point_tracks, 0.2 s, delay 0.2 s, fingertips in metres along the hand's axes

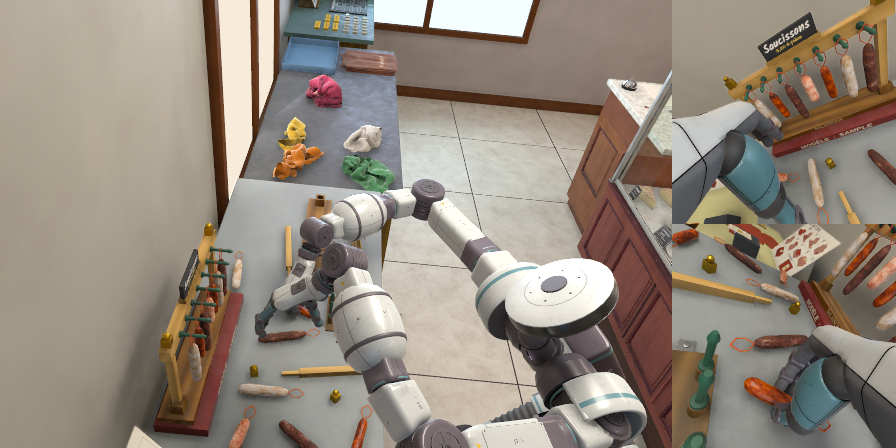R -122 264 1746, -8 78 62, -54 49 -68, 17, tips 21 36 153, 30 73 155, 6 74 154. L -115 253 1376, -8 78 62, 98 -6 20, 119, tips 22 14 152, 30 -130 154, 6 -130 154. Base. Camera 1332, 8 -78 -62
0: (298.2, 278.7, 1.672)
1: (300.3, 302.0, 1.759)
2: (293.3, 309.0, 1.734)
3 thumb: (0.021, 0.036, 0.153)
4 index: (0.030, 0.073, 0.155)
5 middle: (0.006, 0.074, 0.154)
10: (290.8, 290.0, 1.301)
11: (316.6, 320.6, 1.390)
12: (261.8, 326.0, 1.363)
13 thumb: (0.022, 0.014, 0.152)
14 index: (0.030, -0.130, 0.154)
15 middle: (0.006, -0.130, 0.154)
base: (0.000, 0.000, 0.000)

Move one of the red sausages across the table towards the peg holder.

0: (298.2, 278.5, 1.671)
1: (300.6, 301.5, 1.760)
2: (293.1, 309.1, 1.732)
3 thumb: (0.021, 0.035, 0.153)
4 index: (0.030, 0.075, 0.155)
5 middle: (0.006, 0.076, 0.154)
10: (290.9, 289.9, 1.301)
11: (316.7, 320.6, 1.390)
12: (261.8, 326.0, 1.363)
